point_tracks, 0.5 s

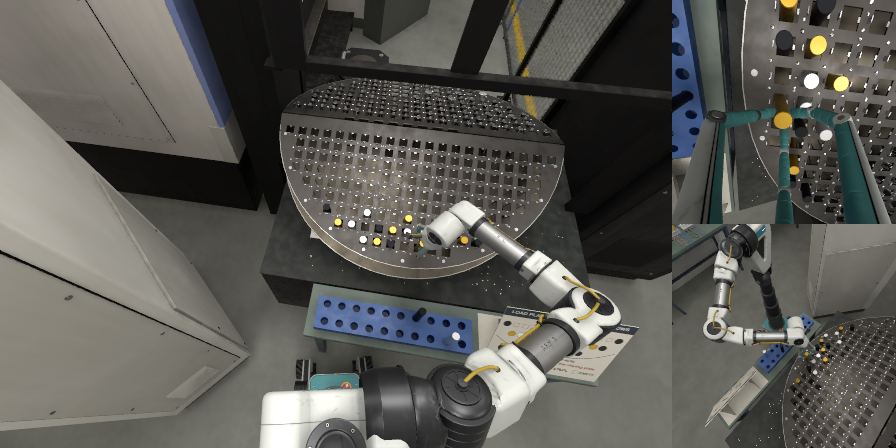R 321 71 1188, 6 18 98, 54 -83 12, 20, tips 0 -20 198, 13 8 199, -12 8 198. Base. Camera 1363, -1 -48 -88
0: (429.8, 237.8, 1.070)
1: (419.7, 247.0, 1.186)
2: (425.3, 237.8, 1.190)
3: (0.000, -0.020, 0.198)
4: (0.013, 0.008, 0.199)
5: (-0.012, 0.008, 0.198)
base: (0.000, 0.000, 0.000)

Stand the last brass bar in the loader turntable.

0: (425.1, 244.6, 1.125)
1: (413.2, 255.0, 1.241)
2: (423.9, 237.6, 1.246)
3: (0.000, 0.021, 0.180)
4: (-0.035, -0.025, 0.166)
5: (0.036, -0.023, 0.166)
